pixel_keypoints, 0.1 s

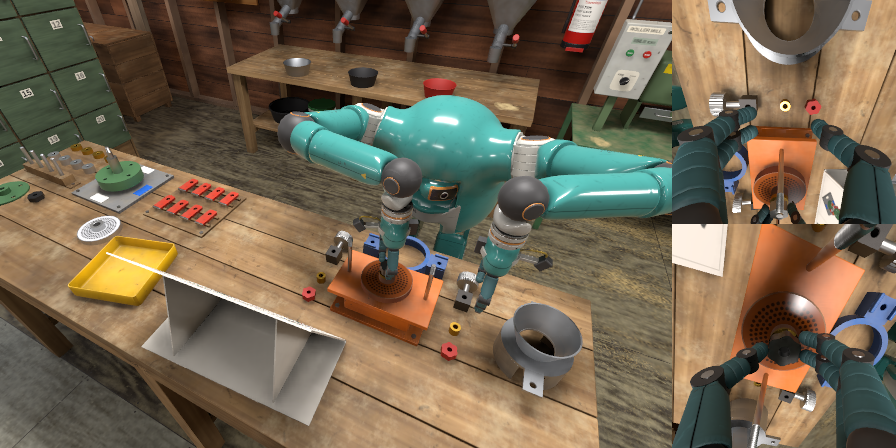R 117 93 788, 0 75 66, 4 -66 75, 33, tips 0 -26 145, 12 24 147, -12 25 147. L 297 137 709, 1 76 66, -45 59 -67, 59, tips 0 39 145, 12 -38 147, -12 -37 147. Base. Camera 726, -1 -76 -66

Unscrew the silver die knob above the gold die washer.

R557497507551576495552538518t500482500i500516500m500515500 L663537500642623497648577503t500500500i500500500m500500500 B500500500
